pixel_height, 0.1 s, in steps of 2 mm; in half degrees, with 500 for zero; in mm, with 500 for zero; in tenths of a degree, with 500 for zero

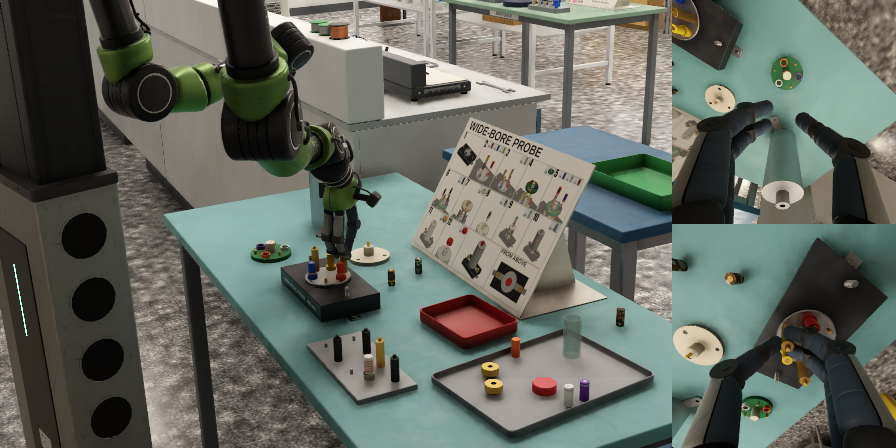R -17 664 1665, 0 100 0, -50 0 -87, 1, tips 0 -10 145, 12 8 146, -12 10 146. L -162 523 1877, 0 100 0, -80 0 60, 25, tips 0 22 146, 12 -20 147, -12 -20 147. Base. Camera 1511, -2 34 94, 100 5 0

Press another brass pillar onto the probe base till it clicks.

R343249424500500500511t500492500i500508500m500507500 L270151494t500500500i500500500m500500500 B500500500
